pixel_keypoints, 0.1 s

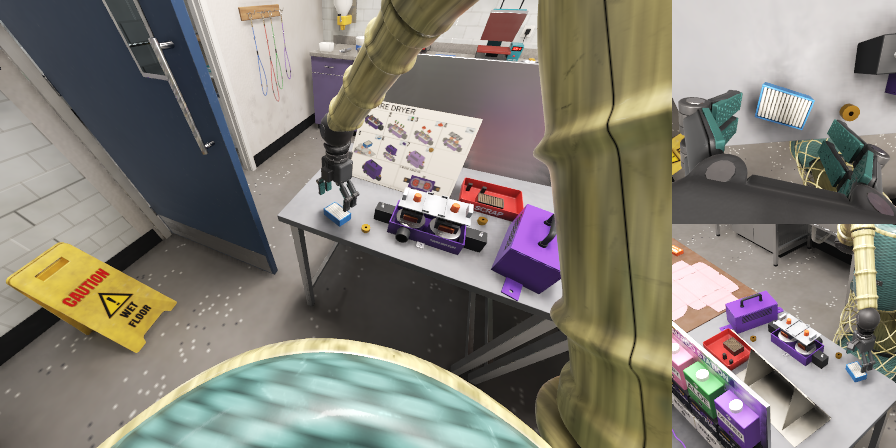R 3 -83 737, 0 69 72, 68 52 -51, 104. Base. Camera 1363, 0 -69 -73

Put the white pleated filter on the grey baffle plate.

R500415503 B500500500
